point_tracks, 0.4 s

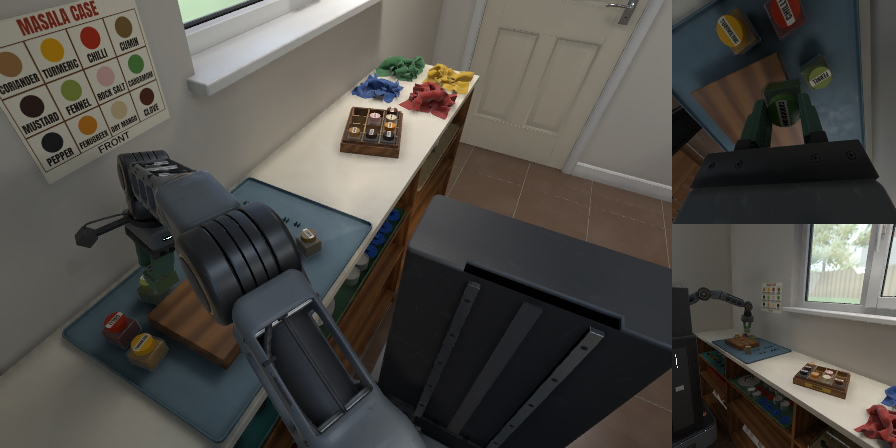R -337 73 721, -17 82 55, -77 -46 45, 35. Base. Camera 703, 2 -72 -69
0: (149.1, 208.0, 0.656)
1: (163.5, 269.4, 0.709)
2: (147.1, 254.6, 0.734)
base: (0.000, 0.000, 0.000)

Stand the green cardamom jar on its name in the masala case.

0: (177.3, 202.7, 0.681)
1: (197.0, 259.7, 0.739)
2: (174.8, 255.7, 0.745)
